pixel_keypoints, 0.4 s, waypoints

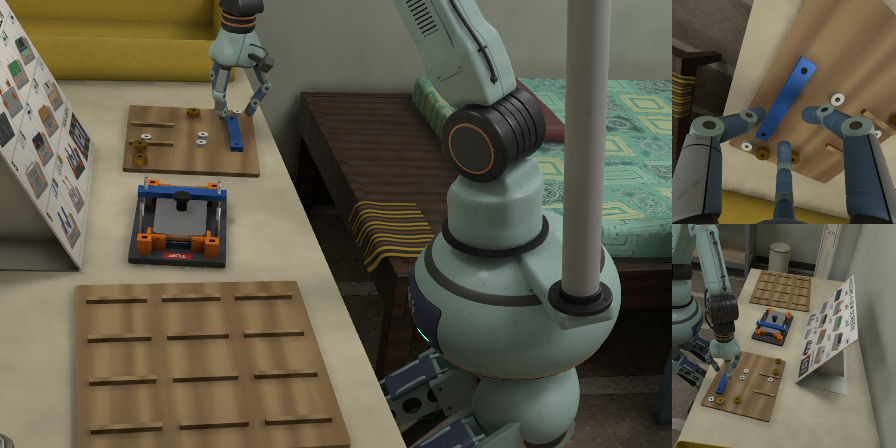R -186 -208 1986, -11 87 47, -98 -2 -19, 45, tips 0 -31 147, 27 16 146, -26 16 146. Base. Camera 837, 11 -88 -47

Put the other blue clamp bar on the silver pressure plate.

R400264508413358508377356508t500501500i500500500m501499500 B500500500
